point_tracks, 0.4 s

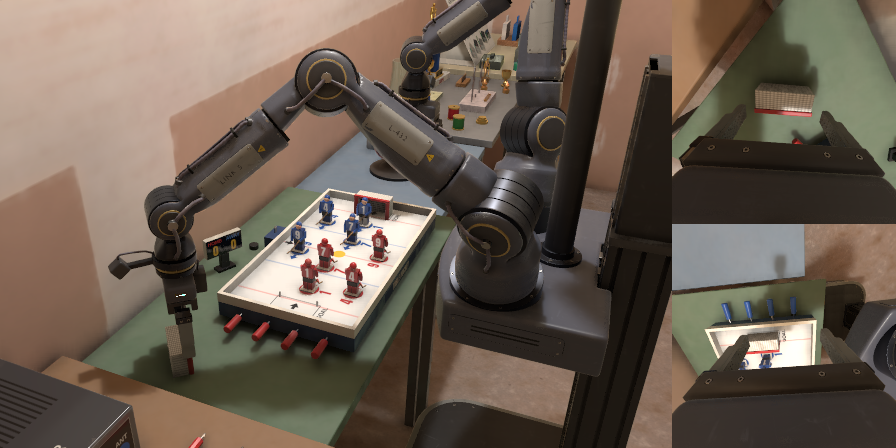R 172 -167 1503, 0 88 47, 91 19 -36, 103. L -258 179 1108, 0 88 47, -32 -45 84, 108. Base. Camera 746, 0 -88 -47
0: (412.6, 100.2, 1.446)
1: (384.5, 146.6, 1.525)
2: (435.5, 154.8, 1.481)
10: (175.2, 268.4, 1.052)
11: (178.8, 307.4, 1.162)
12: (187.9, 351.4, 1.055)
base: (0.000, 0.000, 0.000)

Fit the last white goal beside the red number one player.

0: (412.5, 100.2, 1.446)
1: (384.3, 146.6, 1.525)
2: (435.4, 154.9, 1.481)
10: (175.7, 272.4, 1.054)
11: (179.2, 310.9, 1.164)
12: (188.3, 355.1, 1.057)
